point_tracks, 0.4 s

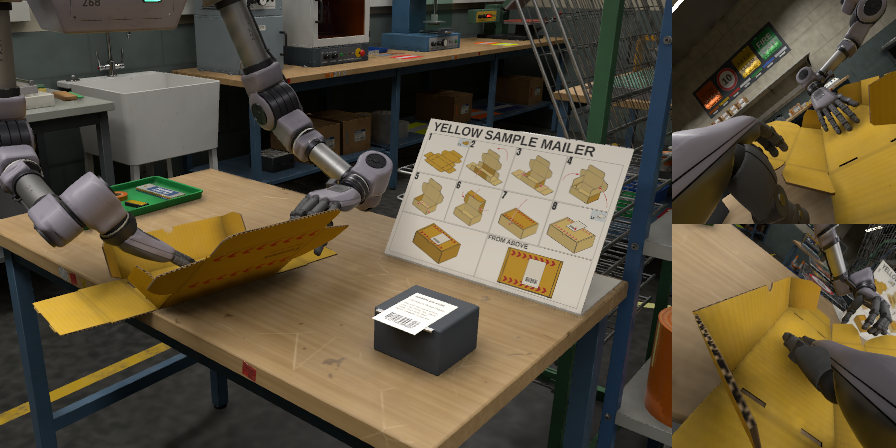R -341 126 1277, -5 96 29, 78 -15 60, 30, tips 56 104 74, 30 143 97, 5 154 101, -20 143 100, -44 122 85. L -57 33 1331, -36 92 -16, 49 34 80, 75, tips 15 -2 125, 25 -91 125, 5 -94 125, -15 -92 122, -38 -93 107. Base. Camera 1342, 0 -94 -33
0: (147.8, 229.1, 1.242)
1: (137.1, 293.9, 1.262)
2: (162.6, 288.3, 1.292)
3: (0.056, 0.104, 0.074)
4: (0.030, 0.143, 0.097)
5: (0.005, 0.154, 0.101)
6: (-0.020, 0.143, 0.100)
7: (-0.044, 0.122, 0.085)
10: (328.1, 183.7, 1.351)
11: (318.1, 248.0, 1.370)
12: (292.0, 232.3, 1.293)
13: (0.015, -0.002, 0.125)
14: (0.025, -0.091, 0.125)
15: (0.005, -0.094, 0.125)
16: (-0.015, -0.092, 0.122)
17: (-0.038, -0.093, 0.107)
base: (0.000, 0.000, 0.000)

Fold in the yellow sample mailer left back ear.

0: (148.9, 232.9, 1.247)
1: (137.9, 296.4, 1.268)
2: (155.7, 293.6, 1.289)
5: (0.005, 0.132, 0.120)
6: (-0.020, 0.146, 0.096)
7: (-0.044, 0.122, 0.086)
10: (315.1, 182.9, 1.347)
11: (303.7, 246.3, 1.360)
12: (280.9, 233.1, 1.294)
13: (0.015, -0.009, 0.125)
14: (0.024, -0.082, 0.125)
15: (0.005, -0.085, 0.125)
16: (-0.014, -0.083, 0.122)
17: (-0.036, -0.086, 0.110)
